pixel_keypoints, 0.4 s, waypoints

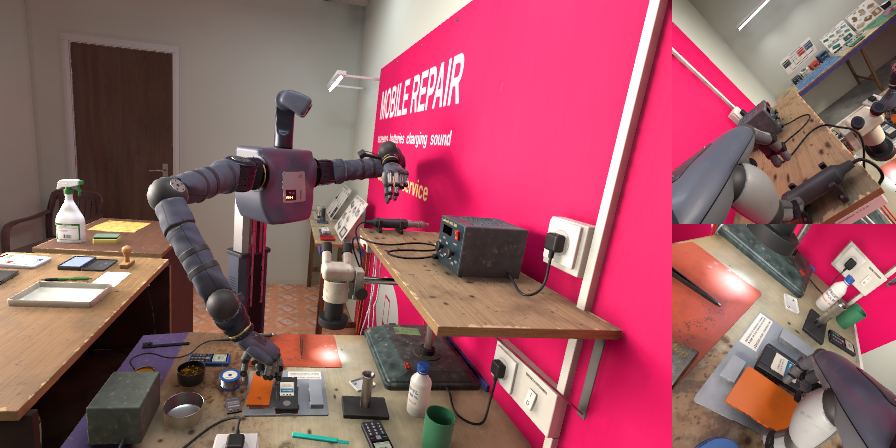R -186 385 932, -14 97 21, 99 13 8, 40, tips 15 9 124, 15 85 126, 6 43 74, -10 40 66, -21 39 59. L 178 -86 1239, -5 99 -13, -12 12 99, 46, tips 15 -16 124, 24 -77 126, 6 -77 125, -10 -40 66, -21 -39 59. Base. Camera 630, 9 -97 -21

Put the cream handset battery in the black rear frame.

R425674503413739504434739503t500500500i500500500m500500500r500500499l500500500 L554407500550461496554457504t500500500i501500500m500500500r500500499l500500499 B500500500
